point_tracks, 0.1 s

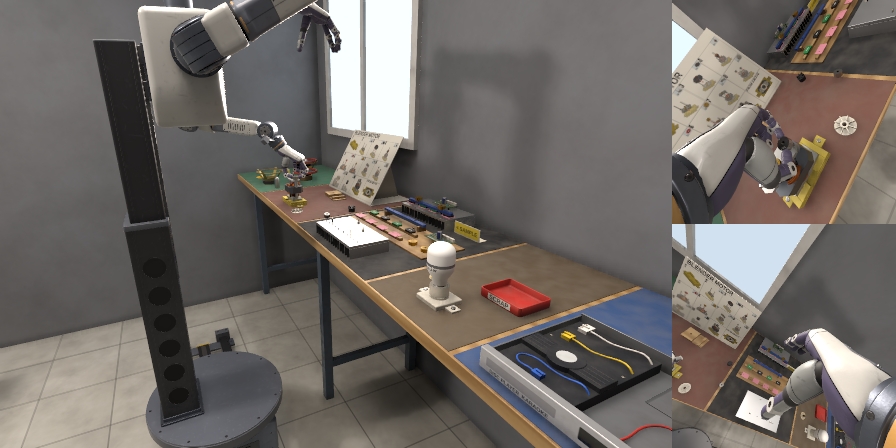R -58 -552 1239, 3 95 32, 91 -15 38, 96, tips 15 -12 123, 21 106 124, 4 106 125, -13 107 122, -28 104 102. L -163 -182 1604, 4 95 32, -99 0 14, 10, tips 18 -30 106, 17 -65 108, 6 -45 63, -10 -43 56, -22 -42 51. Camera 1237, -3 -95 -31
0: (314.7, 4.3, 1.201)
1: (298.9, 46.9, 1.217)
2: (333.3, 47.5, 1.261)
3: (0.015, -0.012, 0.123)
4: (0.021, 0.106, 0.124)
5: (0.004, 0.106, 0.125)
6: (-0.013, 0.107, 0.122)
7: (-0.028, 0.104, 0.102)
10: (292.6, 148.5, 1.565)
11: (291.2, 178.3, 1.606)
12: (298.5, 178.2, 1.602)
13: (0.018, -0.030, 0.106)
14: (0.017, -0.065, 0.108)
15: (0.006, -0.045, 0.063)
16: (-0.010, -0.043, 0.056)
17: (-0.022, -0.042, 0.051)

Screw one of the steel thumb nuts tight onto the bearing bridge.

0: (314.6, 4.3, 1.201)
1: (298.8, 46.9, 1.217)
2: (333.3, 47.5, 1.261)
10: (292.8, 148.5, 1.566)
11: (290.6, 178.3, 1.606)
12: (299.0, 178.2, 1.601)
13: (0.018, -0.026, 0.106)
14: (0.018, -0.067, 0.108)
16: (-0.011, -0.043, 0.056)
